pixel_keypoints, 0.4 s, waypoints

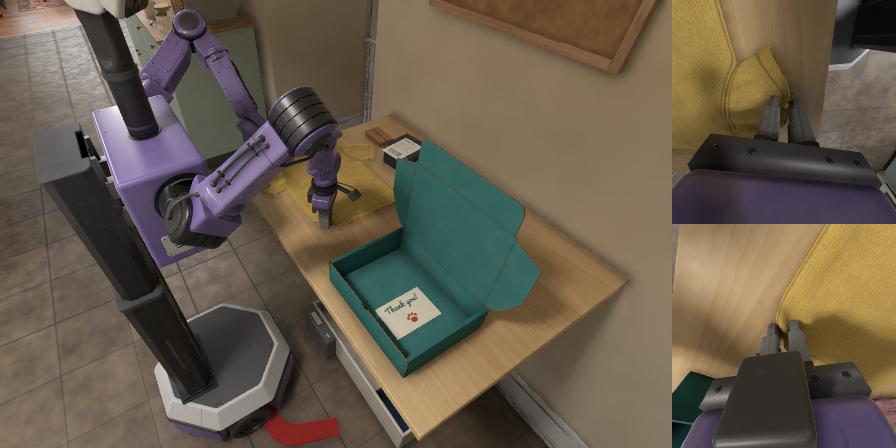R -29 -7 1111, 1 71 71, 23 -69 69, 17. L -235 -133 1239, 1 71 71, -96 21 -20, 17. Base. Camera 795, 0 -71 -71

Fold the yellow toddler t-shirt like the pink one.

R489445507488497510490488503 L425391502427438503434436501 B500500500
